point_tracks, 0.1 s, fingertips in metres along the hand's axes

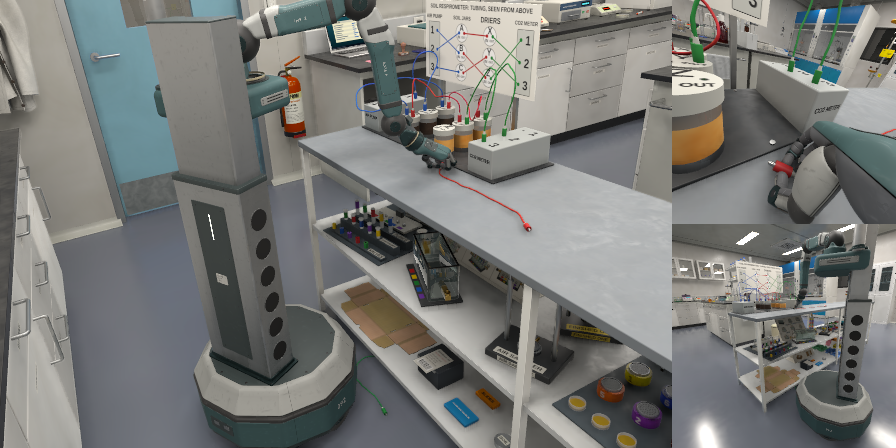R 337 -173 1734, 29 60 75, 89 13 -44, 2, tips 18 34 105, 18 59 107, 7 44 68. Base. Camera 1437, -8 -89 -44
0: (435.0, 142.0, 1.644)
1: (437.2, 168.4, 1.739)
2: (444.0, 169.0, 1.729)
3 thumb: (0.018, 0.034, 0.105)
4 index: (0.018, 0.059, 0.107)
5 middle: (0.007, 0.044, 0.068)
base: (0.000, 0.000, 0.000)

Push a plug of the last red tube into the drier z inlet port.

0: (430.3, 147.5, 1.642)
1: (437.5, 168.5, 1.742)
2: (443.7, 169.4, 1.731)
4 index: (0.018, 0.057, 0.106)
5 middle: (0.006, 0.044, 0.068)
